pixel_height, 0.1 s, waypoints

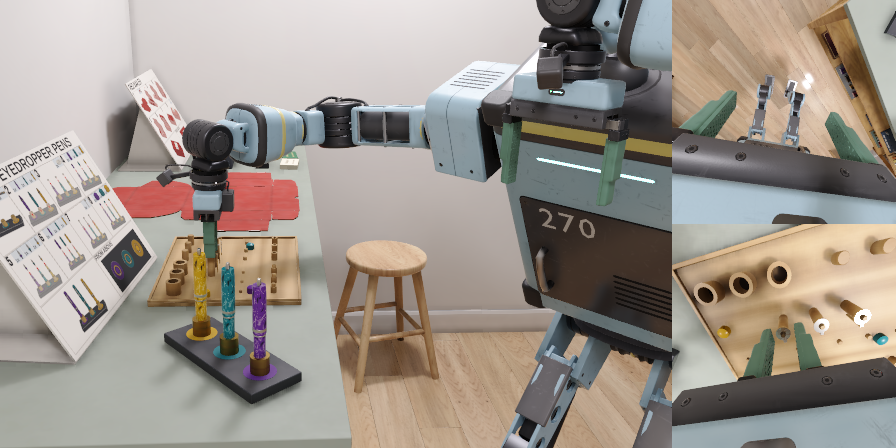R -227 462 1202, -1 100 0, -7 0 100, 26. L 259 200 757, 0 100 0, -71 0 71, 110. Base. Camera 526, 1 32 95, 100 -2 0

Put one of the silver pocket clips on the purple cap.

R210247065500500499500 L554182326 B500500500
